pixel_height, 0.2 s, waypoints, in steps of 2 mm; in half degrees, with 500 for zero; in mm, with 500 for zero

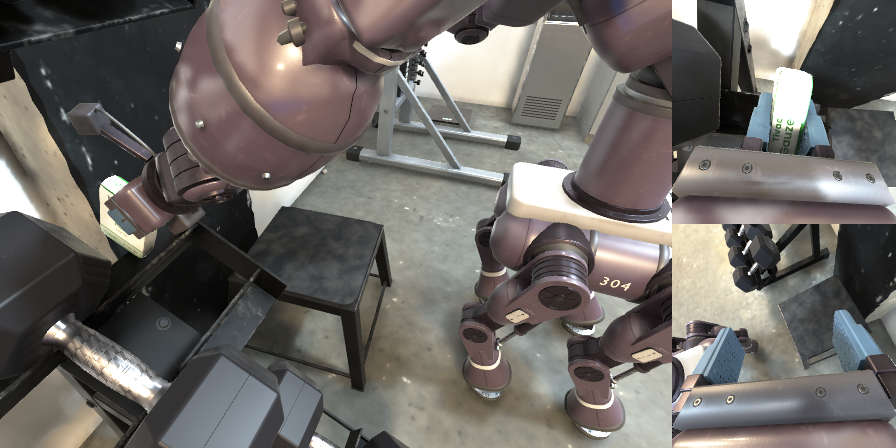R 86 153 948, -38 57 -72, -83 13 54, 94. L -258 275 371, -75 58 31, 38 0 93, 26. Camera 1041, 0 62 78, 100 0 0

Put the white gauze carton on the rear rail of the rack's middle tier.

R372019444 L137214380500500500498
